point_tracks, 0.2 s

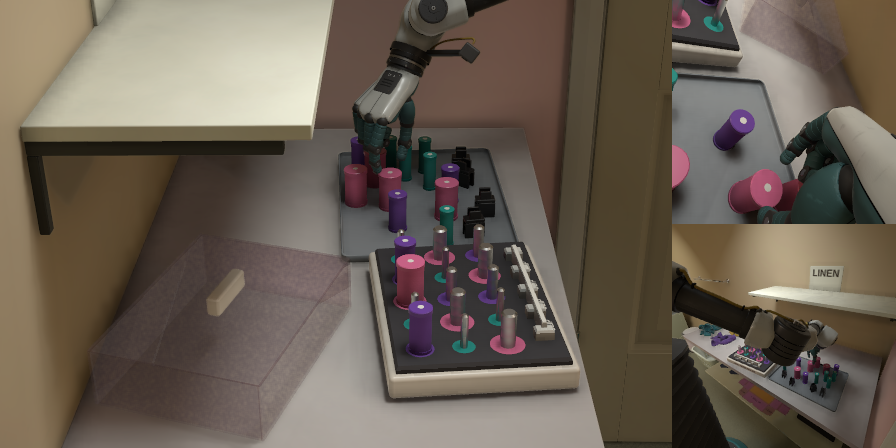R 83 -101 1745, 3 88 47, -67 37 -65, 27, tips 15 17 124, 15 76 125, 7 43 74, -10 40 66, -22 39 59. Base. Camera 826, -3 -88 -47
0: (388.2, 86.0, 1.689)
1: (398.0, 153.4, 1.760)
2: (378.7, 163.4, 1.730)
3: (0.015, 0.017, 0.124)
4: (0.015, 0.076, 0.125)
5: (0.007, 0.043, 0.074)
6: (-0.010, 0.040, 0.066)
7: (-0.022, 0.039, 0.059)
base: (0.000, 0.000, 0.000)

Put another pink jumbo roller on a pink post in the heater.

0: (388.2, 87.7, 1.690)
1: (398.0, 155.1, 1.761)
2: (378.9, 165.0, 1.731)
5: (0.007, 0.044, 0.074)
6: (-0.010, 0.041, 0.066)
